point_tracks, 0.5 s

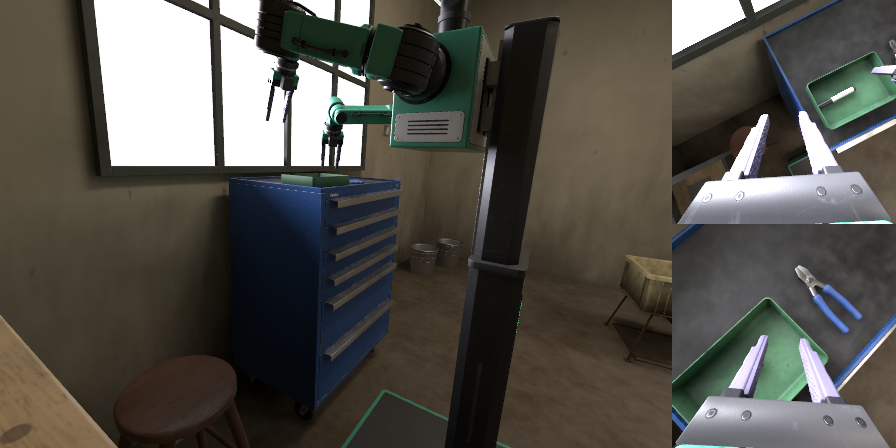R -25 -237 1259, -10 77 63, 99 2 13, 46. L -191 -337 986, -31 77 56, 82 -8 56, 44. Camera 1071, 4 -98 -21
0: (331.5, 136.0, 1.184)
1: (320.5, 163.8, 1.255)
2: (336.8, 164.5, 1.263)
10: (282.5, 77.3, 0.919)
11: (283.7, 117.6, 1.004)
12: (264.9, 115.3, 0.968)

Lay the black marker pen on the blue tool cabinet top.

0: (313.1, 133.7, 1.138)
1: (310.2, 164.1, 1.212)
2: (323.9, 165.0, 1.193)
10: (268.3, 68.4, 0.876)
11: (274.6, 111.5, 0.961)
12: (253.5, 109.3, 0.935)
